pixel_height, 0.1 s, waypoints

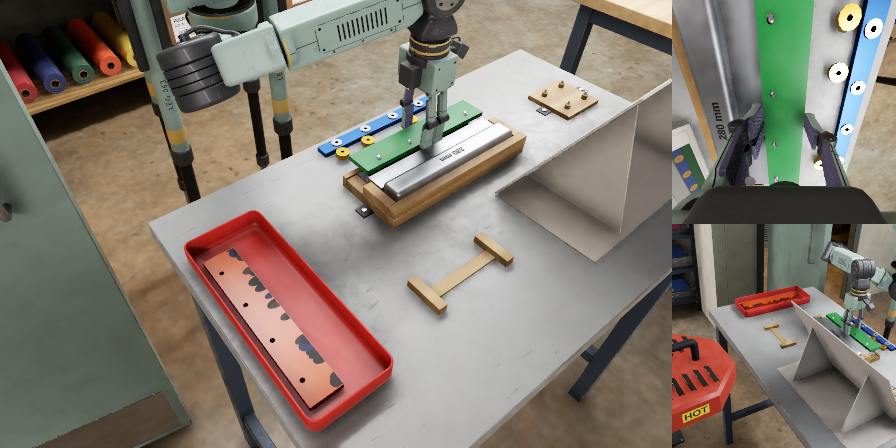R 141 543 749, 0 100 0, -60 0 80, 50. Base. Camera 603, -1 73 69, 100 1 0

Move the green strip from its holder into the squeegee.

R418129055500500501489 B499500500
